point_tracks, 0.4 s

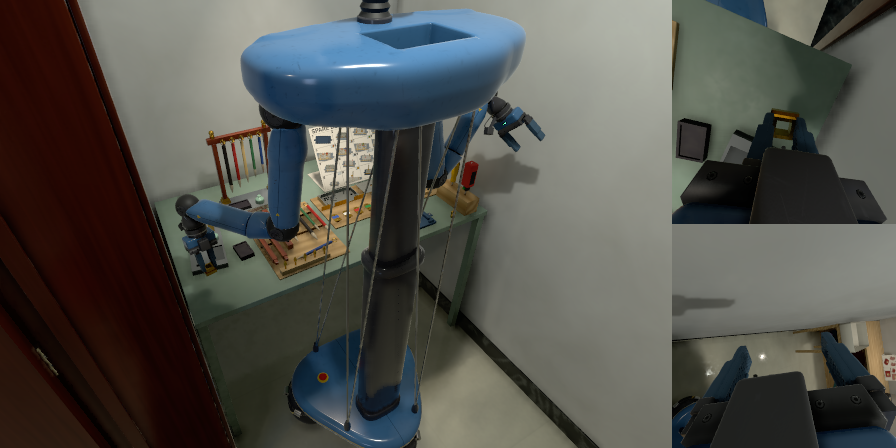R 661 -283 1386, 71 69 15, 37 -18 -91, 94. L -432 139 1362, 14 87 47, -78 38 -49, 27. Base. Camera 1851, -1 -79 -61
0: (504.5, 115.3, 1.368)
1: (514.2, 146.7, 1.438)
2: (540.9, 134.4, 1.334)
10: (196.8, 233.6, 1.307)
11: (200.7, 267.3, 1.351)
12: (213.8, 261.2, 1.374)
base: (0.000, 0.000, 0.000)

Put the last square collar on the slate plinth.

0: (504.4, 115.3, 1.368)
1: (514.2, 146.6, 1.438)
2: (540.8, 134.4, 1.334)
10: (187.4, 220.7, 1.375)
11: (193.0, 252.4, 1.420)
12: (198.7, 250.9, 1.427)
